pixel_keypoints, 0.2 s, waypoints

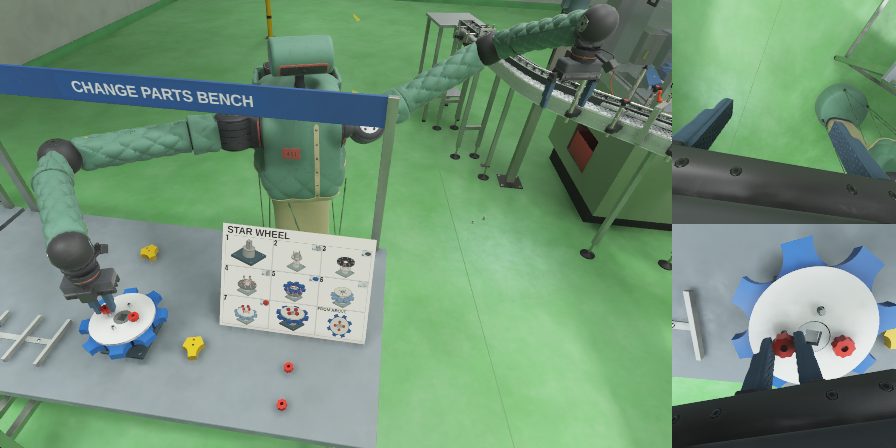R -598 217 1007, -3 75 66, 98 -12 18, 23. L 656 -350 1121, -3 75 66, -99 7 -12, 110. Base. Camera 970, 3 -75 -66

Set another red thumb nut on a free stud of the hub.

R253579503266625505275623501 L743254500 B500500500
